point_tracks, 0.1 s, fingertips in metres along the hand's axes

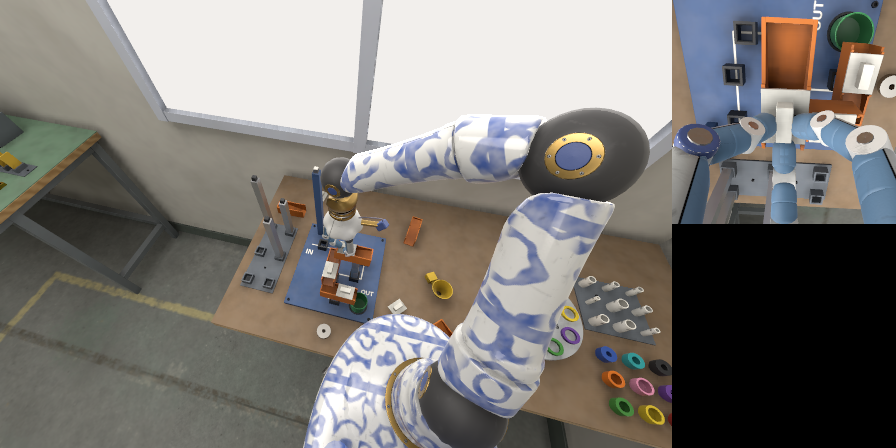R 22 55 705, 5 56 83, -66 64 -39, 11, tips 0 -14 146, 12 7 146, -11 6 145. Base. Camera 814, 0 -57 -82
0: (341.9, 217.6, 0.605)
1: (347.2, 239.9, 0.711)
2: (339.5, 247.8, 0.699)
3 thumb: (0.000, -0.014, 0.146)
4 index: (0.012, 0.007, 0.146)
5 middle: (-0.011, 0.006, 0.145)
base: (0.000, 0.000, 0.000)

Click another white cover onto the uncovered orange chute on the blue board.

0: (341.8, 217.9, 0.607)
1: (345.8, 241.4, 0.710)
2: (340.9, 246.6, 0.702)
3 thumb: (0.000, -0.010, 0.145)
4 index: (0.008, 0.004, 0.144)
5 middle: (-0.008, 0.005, 0.145)
